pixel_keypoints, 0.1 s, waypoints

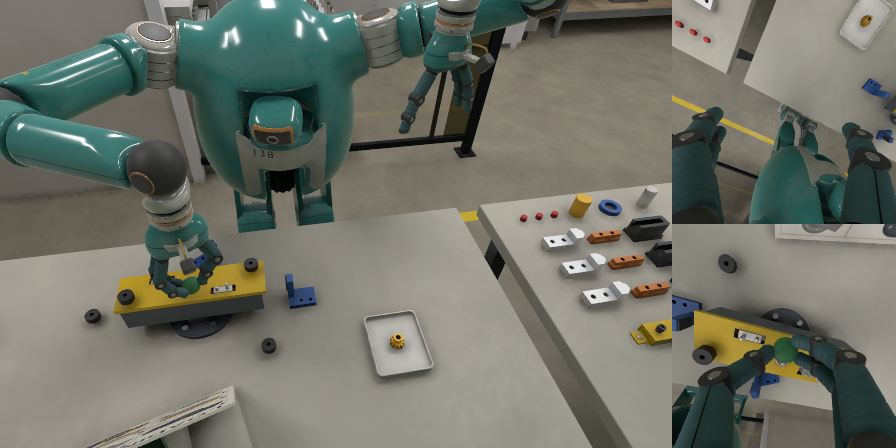R -241 96 706, -6 72 70, -86 31 -39, 18, tips 0 -18 145, 12 16 146, -12 18 146. L 181 -201 771, -2 72 70, -81 40 -43, 126, tips 0 75 145, 12 -74 147, -12 -74 147. Base. Camera 1548, 2 -71 -70

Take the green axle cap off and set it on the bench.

R343528486365603479352599502t500523489i500483493m500480492 L611234500 B500499500
